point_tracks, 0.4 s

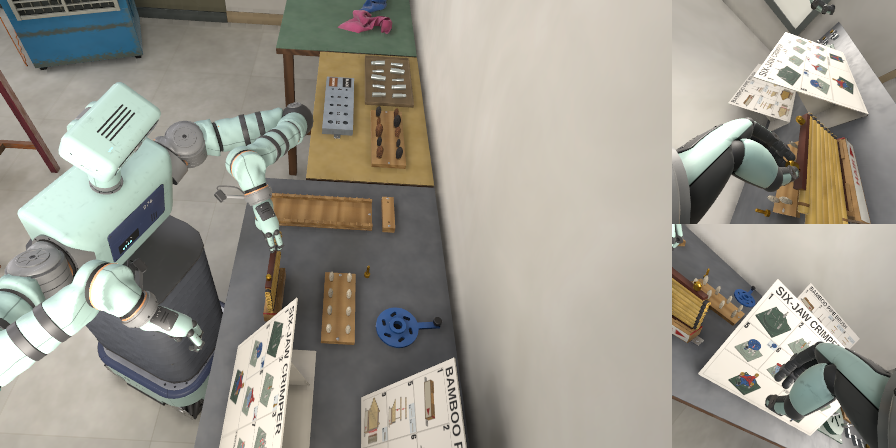R -289 223 860, -5 62 78, 96 23 -13, 19, tips 12 24 104, 18 55 105, 3 56 105. L -155 53 1075, 5 72 70, -55 -57 62, 4, tips 11 -30 104, 17 -48 105, 3 -46 105. Base. Camera 1063, 5 -62 -78
0: (169.9, 309.2, 0.766)
1: (175.7, 335.9, 0.863)
2: (194.4, 341.3, 0.858)
3: (0.012, 0.024, 0.104)
4: (0.018, 0.055, 0.105)
5: (0.003, 0.056, 0.105)
10: (262.8, 208.2, 0.991)
11: (268.4, 242.1, 1.082)
12: (273.1, 248.1, 1.067)
13: (0.011, -0.030, 0.104)
14: (0.017, -0.048, 0.105)
15: (0.003, -0.046, 0.105)
base: (0.000, 0.000, 0.000)

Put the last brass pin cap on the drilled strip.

0: (170.1, 309.1, 0.766)
1: (175.7, 335.9, 0.863)
2: (194.5, 341.3, 0.858)
5: (0.003, 0.055, 0.105)
10: (263.1, 209.4, 0.995)
11: (269.1, 243.6, 1.084)
12: (272.9, 248.5, 1.072)
13: (0.014, -0.044, 0.099)
14: (0.017, -0.039, 0.102)
15: (0.004, -0.041, 0.103)
